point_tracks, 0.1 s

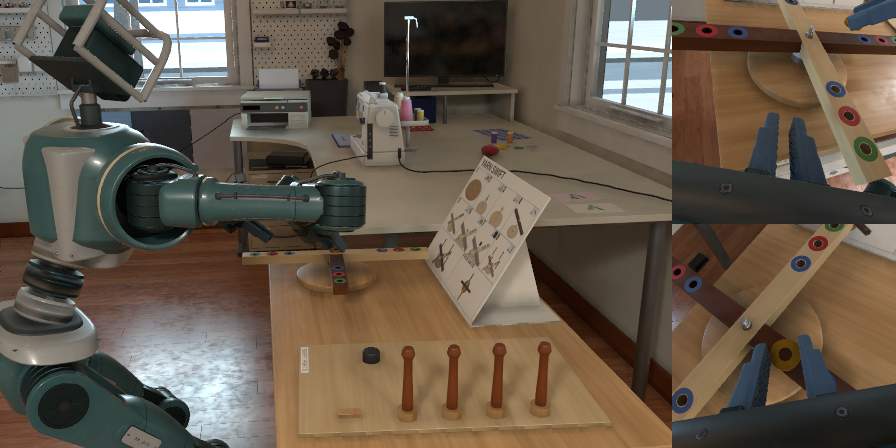R -2 47 1636, 46 52 72, 78 15 -61, 28. L -172 29 1785, 82 56 -11, -30 27 -91, 12. Base. Camera 625, -1 -96 -29
0: (308.4, 215.7, 1.550)
1: (325.9, 242.2, 1.651)
2: (342.5, 245.8, 1.622)
10: (226.2, 207.6, 1.798)
11: (262.9, 236.7, 1.771)
12: (267.9, 233.1, 1.800)
base: (0.000, 0.000, 0.000)

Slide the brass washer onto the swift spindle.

0: (299.9, 211.1, 1.574)
1: (322.3, 238.4, 1.666)
2: (329.2, 239.9, 1.654)
10: (226.2, 207.4, 1.798)
11: (262.8, 236.4, 1.770)
12: (267.9, 232.8, 1.799)
